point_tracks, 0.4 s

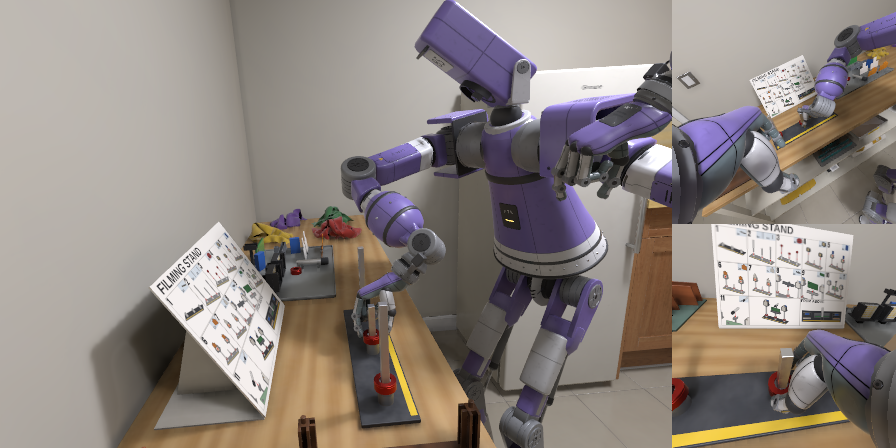R 76 236 788, -10 98 -17, -93 -3 37, 21, tips 14 20 125, 15 69 125, 7 43 66, -10 41 58. L 388 -51 575, 8 87 48, 100 -5 -7, 29, tips 15 -16 124, 15 -78 125, 7 -43 74, -10 -40 66. Base. Camera 1283, -6 -97 -25
0: (374.7, 276.3, 0.808)
1: (379.7, 333.5, 0.780)
2: (361.3, 330.9, 0.795)
3: (0.014, 0.020, 0.125)
4: (0.015, 0.069, 0.125)
5: (0.007, 0.043, 0.066)
6: (-0.010, 0.041, 0.058)
10: (603.1, 112.9, 0.516)
11: (598.3, 189.6, 0.573)
12: (565.5, 191.4, 0.576)
13: (0.015, -0.016, 0.124)
14: (0.015, -0.078, 0.125)
15: (0.007, -0.043, 0.074)
16: (-0.010, -0.040, 0.066)
base: (0.000, 0.000, 0.000)

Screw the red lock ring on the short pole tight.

0: (391.9, 282.6, 0.773)
1: (373.2, 336.5, 0.773)
2: (368.4, 330.5, 0.797)
3: (0.017, 0.025, 0.124)
4: (0.015, 0.068, 0.125)
5: (0.007, 0.044, 0.066)
6: (-0.010, 0.042, 0.059)
10: (603.2, 113.1, 0.516)
11: (598.3, 189.8, 0.572)
12: (565.5, 191.5, 0.576)
13: (0.014, -0.015, 0.124)
16: (-0.010, -0.040, 0.065)
